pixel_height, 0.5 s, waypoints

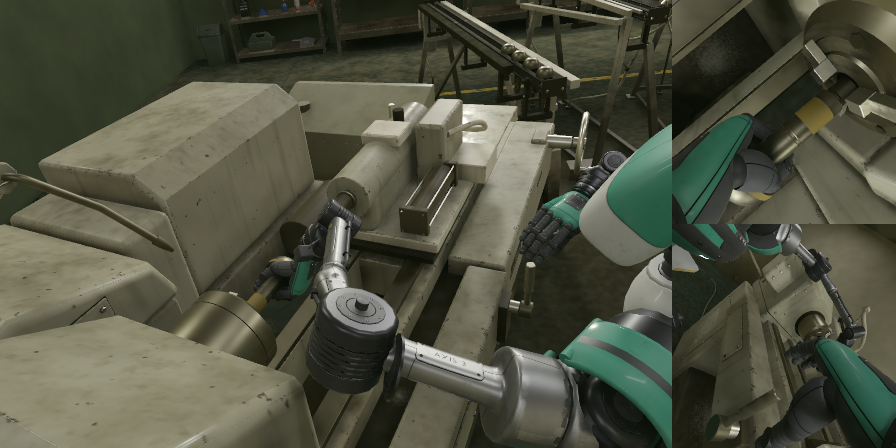R 343 665 799, -50 86 -12, -61 -45 -65, 96, tips 15 -12 123, 21 106 124, 4 106 125, -13 107 122, -28 104 103. L -239 605 748, -93 17 33, -8 -96 28, 0, tips 20 -54 118, 21 -63 127, 5 -36 99, -12 -94 122, -29 -92 108. Camera 778, -8 55 83, 99 14 0

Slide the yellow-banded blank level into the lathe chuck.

R547254114500500500500t500500500i500499500m500499500l500500500 L258278177499500498500t501475483i500515496m500505494r500500500l502503501
